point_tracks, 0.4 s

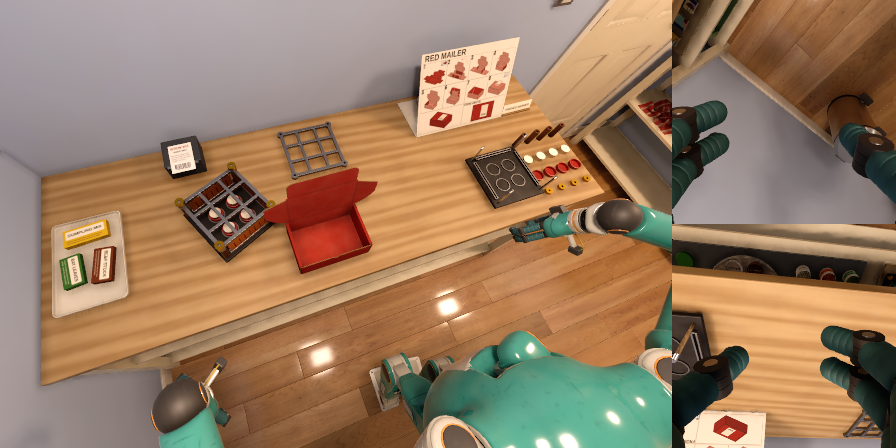R 531 12 858, -24 12 96, -87 42 -26, 46, tips 0 -32 145, 12 32 147, -12 32 147. L -282 377 650, -23 46 86, 83 55 -8, 72, tips 0 45 145, 12 -44 147, -12 -44 146. Base. Camera 974, 8 -40 -91
0: (564.6, 222.2, 0.742)
1: (531.8, 222.4, 0.866)
2: (515.1, 232.3, 0.849)
3: (0.000, -0.032, 0.145)
4: (0.012, 0.032, 0.147)
5: (-0.012, 0.032, 0.147)
10: (192.9, 401.8, 0.547)
11: (219.9, 412.5, 0.646)
12: (185.5, 386.8, 0.653)
13: (0.000, 0.045, 0.145)
14: (0.012, -0.044, 0.147)
15: (-0.012, -0.044, 0.146)
base: (0.000, 0.000, 0.000)

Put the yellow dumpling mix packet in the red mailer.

0: (564.3, 222.1, 0.742)
1: (531.6, 222.4, 0.867)
2: (515.0, 232.2, 0.849)
3: (0.000, -0.032, 0.146)
10: (192.7, 401.7, 0.547)
11: (219.8, 412.5, 0.647)
12: (185.3, 386.7, 0.654)
base: (-0.008, 0.055, -0.064)
